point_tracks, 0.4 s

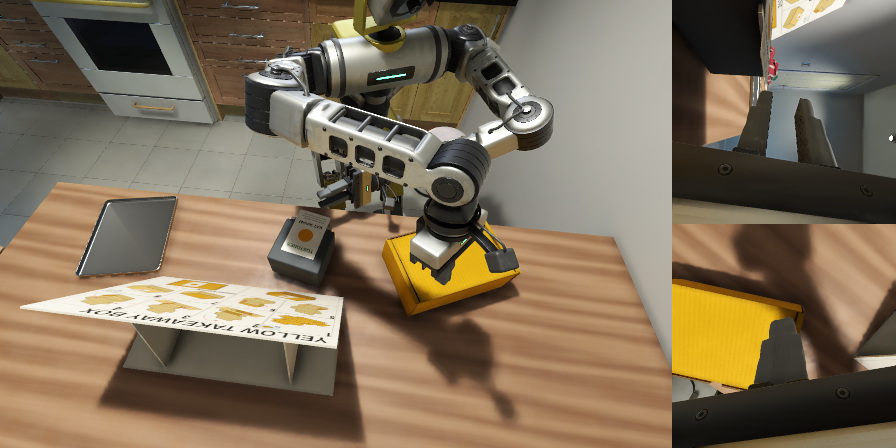R 176 84 492, 18 69 71, -75 56 -35, 0. L -29 -58 705, -87 40 -27, -7 -65 -75, 22. Base. Camera 660, 1 -53 -85
0: (448.6, 224.4, 0.407)
1: (445.7, 270.5, 0.496)
2: (438.1, 278.0, 0.489)
10: (365.7, 179.7, 0.737)
11: (321.6, 191.8, 0.690)
12: (323.4, 204.5, 0.721)
base: (0.000, 0.000, 0.000)

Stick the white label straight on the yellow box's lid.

0: (448.8, 224.2, 0.407)
1: (445.9, 270.4, 0.495)
2: (438.3, 278.0, 0.488)
10: (362.6, 191.2, 0.742)
11: (319.2, 205.0, 0.692)
12: (319.7, 215.1, 0.727)
